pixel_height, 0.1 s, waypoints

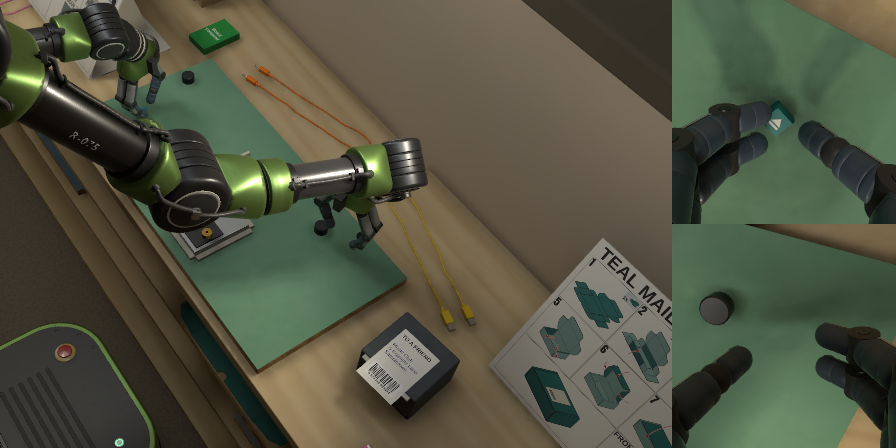R 131 1123 817, 0 100 0, 82 0 -57, 40, tips 0 -29 146, 12 28 147, -12 28 147. L -259 1167 1128, 1 100 0, 56 0 83, 18, tips 0 18 146, 12 -16 146, -12 -17 147. Base. Camera 1215, 8 80 59, 99 -10 0

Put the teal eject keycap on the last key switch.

R343229092500501500501t500499500i500499500m500500500 L142097061500499501501t500500500i500500500m500500500 B500500500
